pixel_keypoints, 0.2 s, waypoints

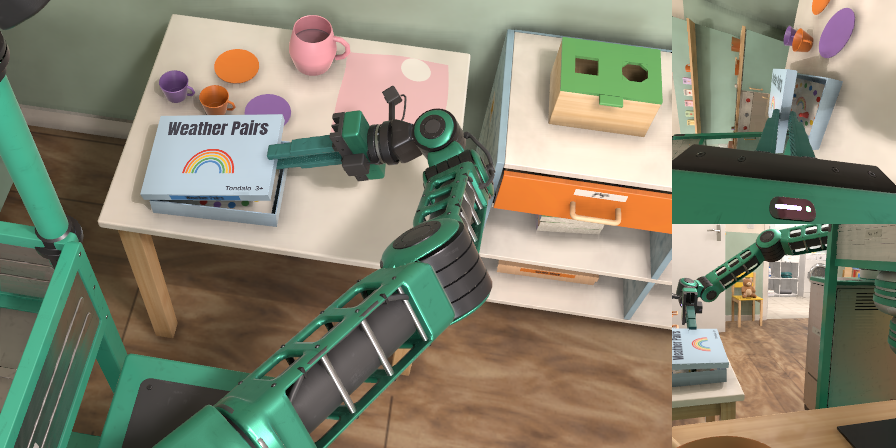R -94 -111 1461, -93 8 37, 36 49 80, 18. Camera 1287, 2 -53 -85

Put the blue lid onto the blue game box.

R509392506440399511445408501
